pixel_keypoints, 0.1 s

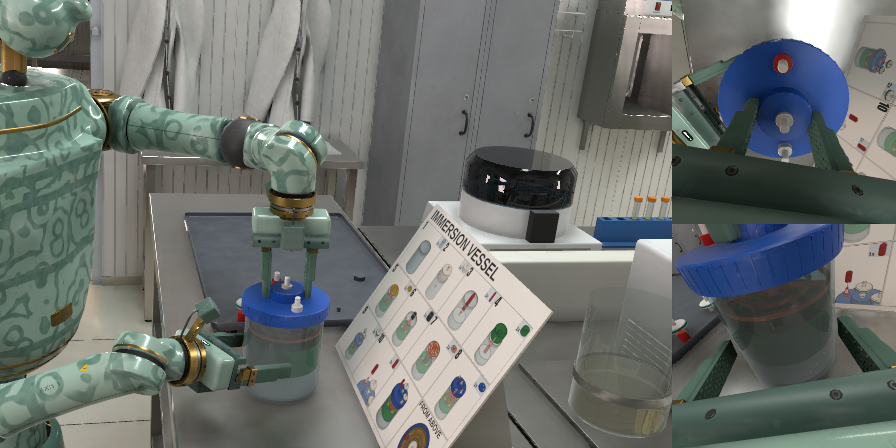R -115 196 1213, 69 6 72, 68 29 -67, 105. L -74 96 1214, -8 94 32, 99 3 15, 51. Base. Camera 1522, 9 -95 -31

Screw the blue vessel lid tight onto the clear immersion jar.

R359701501 L455482500471597497431593503 B500500500
